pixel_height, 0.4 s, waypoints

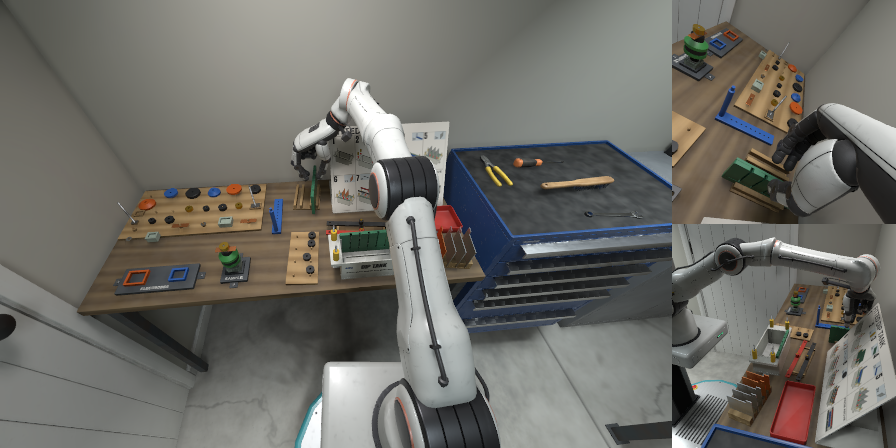R -82 572 738, 0 100 0, -100 0 8, 23, tips 22 44 176, 34 88 178, 9 89 178, -14 57 94, -30 55 84. Base. Camera 710, 0 75 66, 100 0 0

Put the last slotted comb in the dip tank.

R311174130499491500501t500500500r500500500l500500500 B500500500
